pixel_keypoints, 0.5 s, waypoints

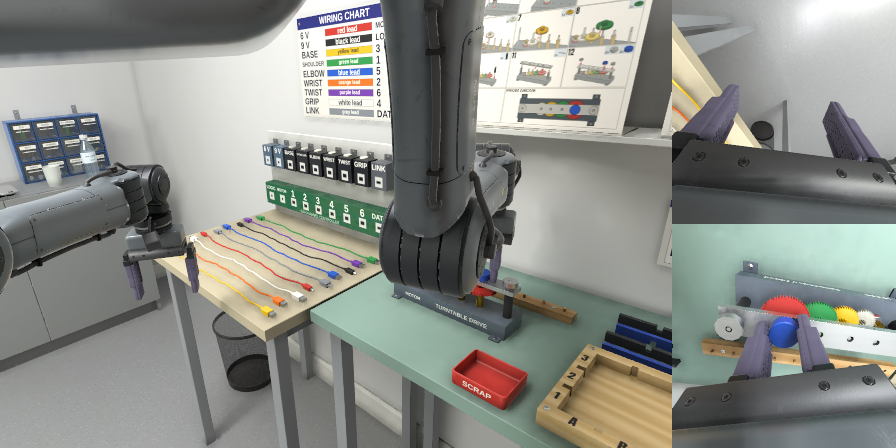R 276 92 794, 6 93 36, -89 -11 44, 31. L -329 125 821, 5 94 35, -98 11 -15, 94. Base. Camera 1261, -5 -94 -35

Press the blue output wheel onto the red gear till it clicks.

R649478499649568507638566490 L318508499 B500500500
